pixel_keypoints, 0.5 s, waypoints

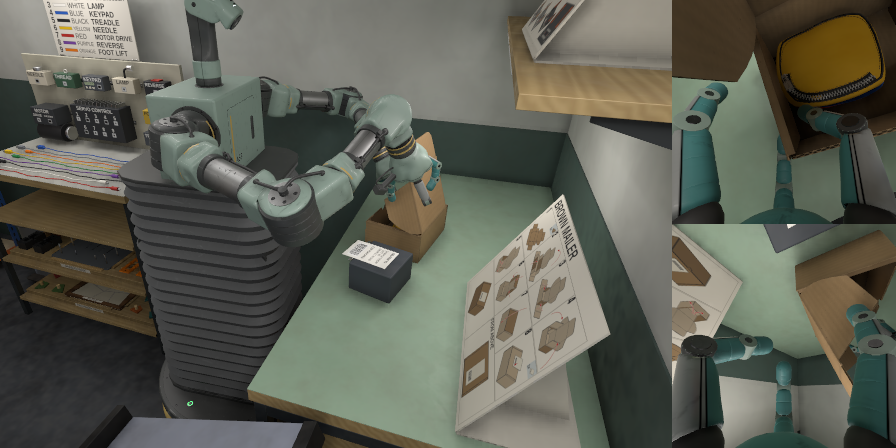R 203 -65 994, 43 60 67, -14 -69 71, 68, tips 0 -22 133, 71 41 146, -19 11 133. L 215 -67 1309, 48 87 10, -43 34 -84, 71, tips 0 27 147, 66 -38 148, -24 -14 147. Base. Camera 645, 1 -87 -49

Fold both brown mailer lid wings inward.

R571400509593475506581436510t500499500i500500500m500500500 L545389487556452490568436493t500501500i504498499m502501499
